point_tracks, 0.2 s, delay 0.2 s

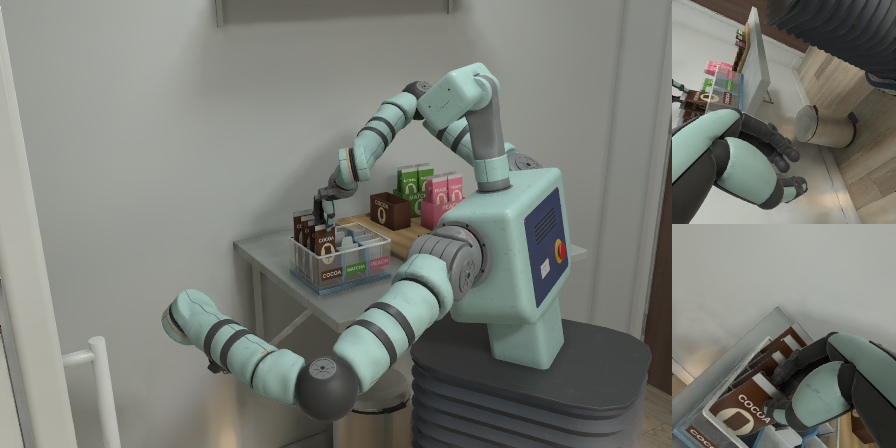R -26 6 1616, -2 92 39, -51 -34 79, 9, tips 11 28 104, 20 49 105, 5 50 105. L -195 266 1311, -17 78 60, -70 33 -64, 13, tips 12 -27 104, 21 -53 105, 5 -52 105. Base. Camera 701, -2 -94 -33
0: (324.6, 176.4, 1.570)
1: (327.0, 227.7, 1.605)
2: (320.7, 223.4, 1.628)
3: (0.011, 0.028, 0.104)
4: (0.020, 0.049, 0.105)
5: (0.005, 0.050, 0.105)
10: (237.1, 319.9, 1.240)
11: (224.2, 368.8, 1.301)
12: (238.3, 360.7, 1.322)
13: (0.012, -0.027, 0.104)
14: (0.021, -0.053, 0.105)
15: (0.005, -0.052, 0.105)
base: (0.000, 0.000, 0.000)

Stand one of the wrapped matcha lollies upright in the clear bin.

0: (324.9, 175.6, 1.569)
1: (327.7, 227.2, 1.603)
2: (320.6, 222.3, 1.628)
3: (0.012, 0.027, 0.104)
4: (0.020, 0.051, 0.105)
5: (0.005, 0.052, 0.105)
10: (237.2, 319.9, 1.240)
11: (224.1, 368.9, 1.300)
12: (238.4, 360.6, 1.322)
15: (0.005, -0.053, 0.105)
